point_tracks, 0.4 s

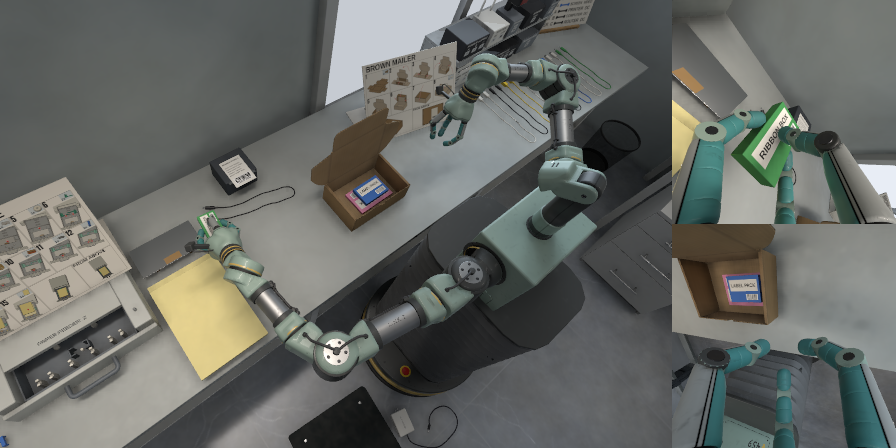R 341 -285 1284, -34 63 70, 92 8 37, 38, tips 0 -27 146, 23 13 147, -23 13 146. L -342 0 1079, -54 -49 68, -12 -76 -64, 29, tips 0 1 143, 30 -15 146, -30 -15 146. Base. Camera 1190, 12 -47 -87
0: (460.1, 104.8, 1.200)
1: (432.2, 134.2, 1.273)
2: (446.7, 137.1, 1.295)
3: (0.000, -0.027, 0.146)
4: (0.023, 0.013, 0.147)
5: (-0.023, 0.013, 0.146)
10: (225.5, 245.9, 0.997)
11: (207.1, 216.0, 1.063)
12: (212.8, 229.6, 1.094)
13: (0.000, 0.001, 0.143)
14: (0.030, -0.015, 0.146)
15: (-0.030, -0.015, 0.146)
base: (0.000, 0.000, 0.000)

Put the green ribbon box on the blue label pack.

0: (460.1, 104.7, 1.200)
1: (432.1, 134.2, 1.273)
2: (446.8, 137.1, 1.295)
4: (0.024, 0.014, 0.146)
5: (-0.024, 0.013, 0.147)
10: (258.2, 226.5, 1.041)
11: (257.7, 196.8, 1.126)
12: (258.4, 206.7, 1.146)
13: (0.000, -0.004, 0.140)
14: (0.006, -0.009, 0.137)
15: (-0.007, -0.009, 0.138)
